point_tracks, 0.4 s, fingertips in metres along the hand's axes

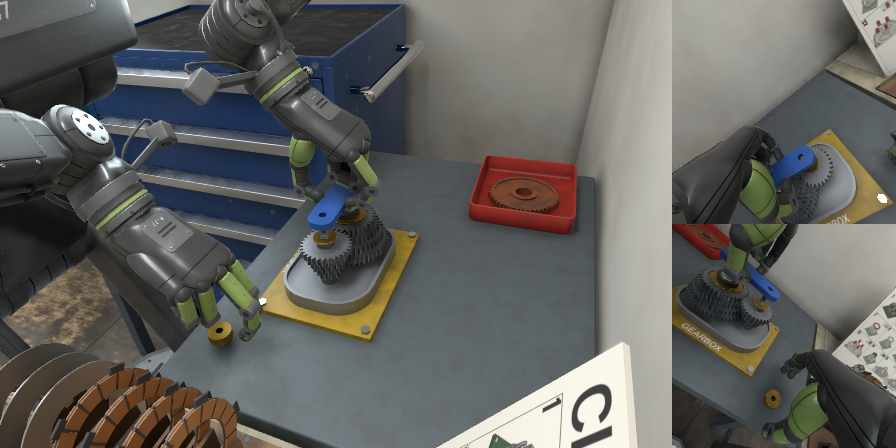R -134 100 524, 8 82 56, 91 16 -37, 73, tips 15 2 125, 23 91 125, 6 91 125, -10 40 66, -21 39 59. L 0 -20 562, 8 82 57, -92 -17 36, 15, tips 16 -26 107, 17 -66 108, 6 -45 63, -10 -43 56, -22 -42 51. Base. Camera 410, -8 -82 -57
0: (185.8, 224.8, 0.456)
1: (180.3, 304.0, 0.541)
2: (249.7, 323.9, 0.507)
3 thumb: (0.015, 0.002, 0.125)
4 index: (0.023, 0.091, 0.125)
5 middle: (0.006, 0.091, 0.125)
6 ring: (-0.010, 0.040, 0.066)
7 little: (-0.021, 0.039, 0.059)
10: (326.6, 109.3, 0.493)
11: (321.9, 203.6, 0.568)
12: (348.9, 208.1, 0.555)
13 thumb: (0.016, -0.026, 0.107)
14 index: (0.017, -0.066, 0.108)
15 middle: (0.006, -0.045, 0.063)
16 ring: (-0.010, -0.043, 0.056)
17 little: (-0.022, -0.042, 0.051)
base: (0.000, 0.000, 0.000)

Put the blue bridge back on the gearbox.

0: (185.8, 224.8, 0.456)
1: (180.1, 304.0, 0.541)
2: (249.8, 323.9, 0.506)
3 thumb: (0.015, 0.003, 0.125)
7 little: (-0.021, 0.039, 0.058)
10: (327.2, 113.1, 0.495)
11: (327.9, 207.4, 0.568)
12: (343.7, 210.1, 0.560)
13 thumb: (0.016, -0.029, 0.105)
14 index: (0.019, -0.058, 0.105)
16 ring: (-0.010, -0.043, 0.055)
17 little: (-0.021, -0.042, 0.051)
